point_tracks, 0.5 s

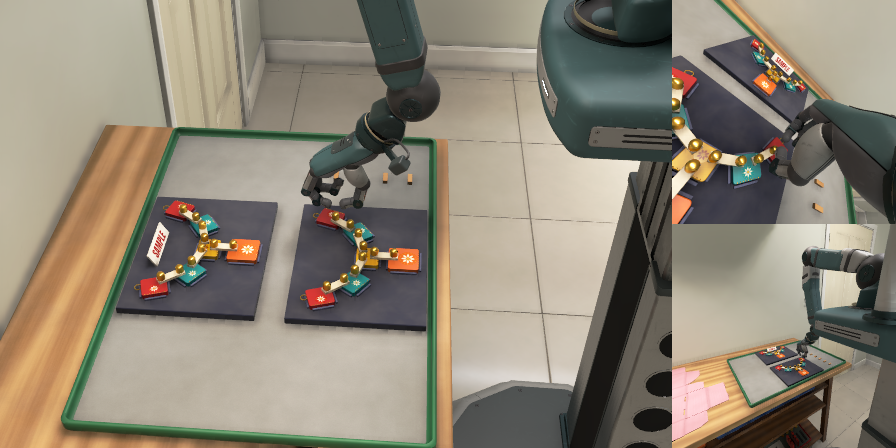R 0 -25 1383, 3 76 65, -99 -9 15, 3, tips 18 34 106, 18 60 108, 7 44 74. Base. Camera 945, -1 -75 -66
0: (332.9, 144.2, 1.305)
1: (342.5, 207.5, 1.381)
2: (328.0, 206.2, 1.385)
3: (0.018, 0.034, 0.106)
4: (0.018, 0.060, 0.108)
5: (0.007, 0.044, 0.074)
base: (0.000, 0.000, 0.000)

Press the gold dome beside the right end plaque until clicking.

0: (331.2, 142.8, 1.307)
1: (340.3, 206.0, 1.384)
2: (327.4, 204.9, 1.387)
3: (0.018, 0.033, 0.106)
4: (0.019, 0.052, 0.107)
